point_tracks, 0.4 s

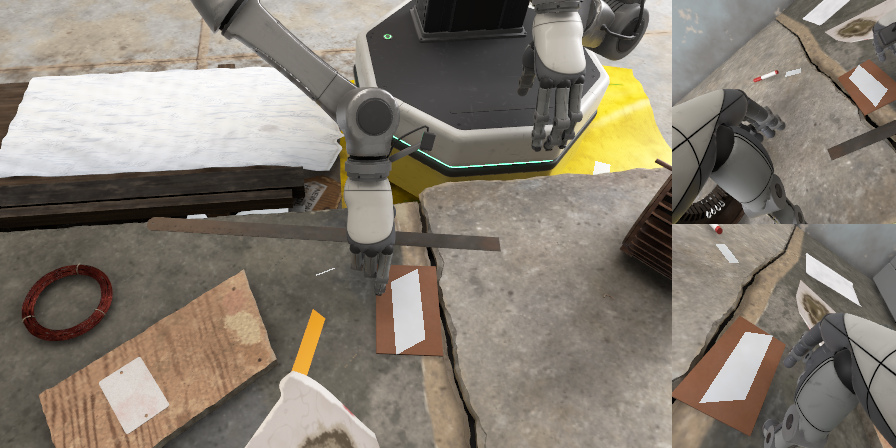R 67 62 845, 6 62 78, -6 78 -62, 43, tips 12 11 131, 16 94 135, 6 47 80, -11 43 71. L 298 -168 834, 0 61 79, -9 -79 61, 104, tips 9 10 133, 25 -112 135, 7 -113 135, -11 -113 131. Camera 765, 0 -62 -79
0: (378.2, 213.8, 0.751)
1: (378.3, 246.6, 0.865)
2: (378.0, 280.3, 0.825)
3: (0.012, 0.011, 0.131)
4: (0.016, 0.094, 0.135)
5: (0.006, 0.047, 0.080)
6: (-0.011, 0.043, 0.071)
10: (554.8, 44.8, 0.739)
11: (517.8, 87.6, 0.871)
12: (542.9, 141.4, 0.796)
13: (0.009, 0.010, 0.133)
14: (0.025, -0.112, 0.135)
15: (0.007, -0.113, 0.135)
16: (-0.011, -0.113, 0.131)

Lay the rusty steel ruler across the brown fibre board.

0: (336.6, 183.1, 0.788)
1: (346.5, 221.9, 0.896)
2: (344.9, 245.3, 0.866)
3: (0.014, 0.019, 0.122)
4: (0.017, 0.081, 0.123)
6: (-0.011, 0.044, 0.071)
10: (554.8, 44.8, 0.739)
11: (517.8, 87.7, 0.872)
12: (543.0, 141.4, 0.796)
